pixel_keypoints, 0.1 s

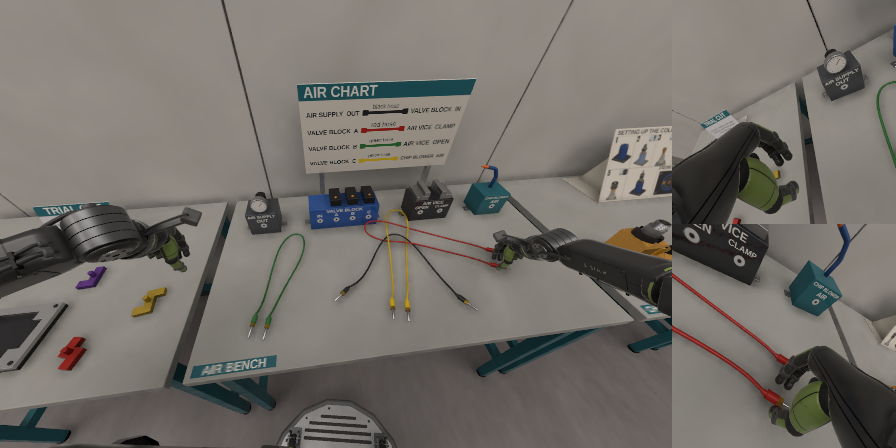R 533 123 733, -1 74 68, 35 -63 69, 28, tips 15 25 124, 24 68 126, 6 68 125, -10 40 66, -21 39 59. L -356 83 518, 0 72 70, 46 62 -64, 27, tips 15 -26 124, 23 -68 125, 6 -68 125, -10 -40 66, -21 -39 60. Base. Camera 629, 0 -71 -70

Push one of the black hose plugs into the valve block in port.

R678521513660569508658549516t500500500i500500500m500501501r500500500l500500499 L317496502346562506346542497t500500500i500500500m500500500r500500500l500500500 B500500500
